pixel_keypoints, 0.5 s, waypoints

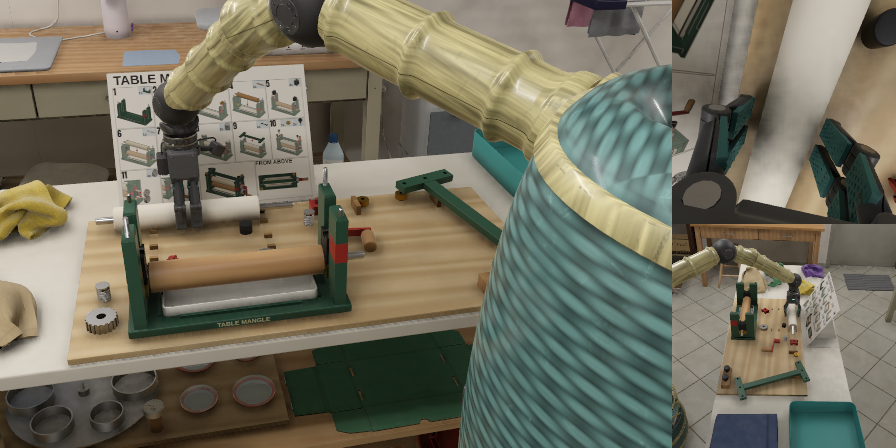R -298 -24 1394, -1 87 49, 24 48 -85, 70. Base. Camera 706, 2 -87 -49

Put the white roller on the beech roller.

R347400500352470492353491509 B500500500
